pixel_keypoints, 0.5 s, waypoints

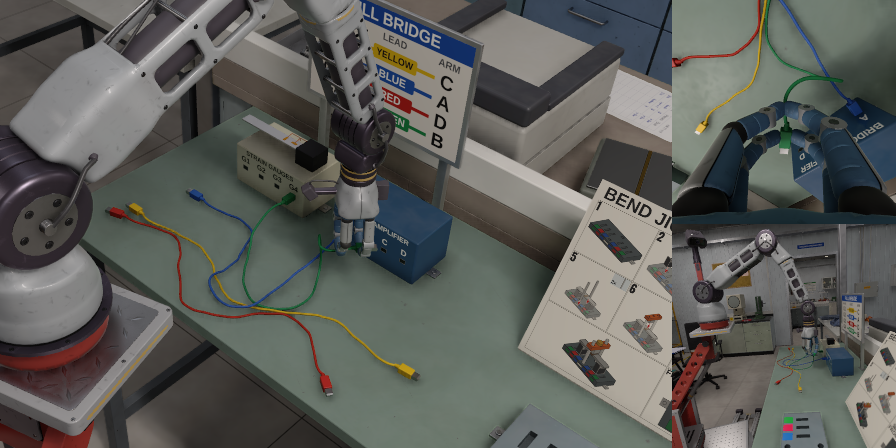R 26 38 1549, -6 77 64, -16 -64 75, 0, tips 18 -4 147, 18 6 147, -18 14 146, -18 -10 145. Base. Camera 1141, 6 -76 -64

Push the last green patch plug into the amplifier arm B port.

R505439521504524521498514519t500531479i500458467m500459473r500538474 B500500500
